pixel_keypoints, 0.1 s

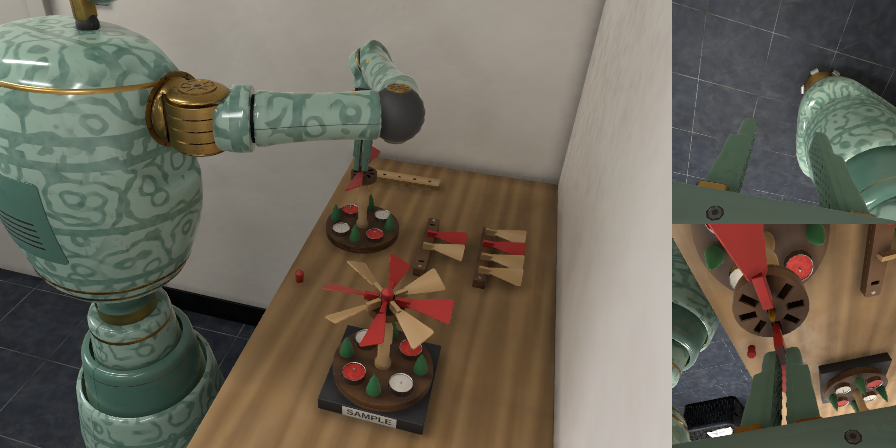R 53 -125 1261, -9 97 21, 96 14 -23, 6. L -696 -62 1506, 0 81 59, 97 15 -20, 44. Base. Camera 1631, 0 -81 -59

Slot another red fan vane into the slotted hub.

R530329503520413502529415503 B500500500
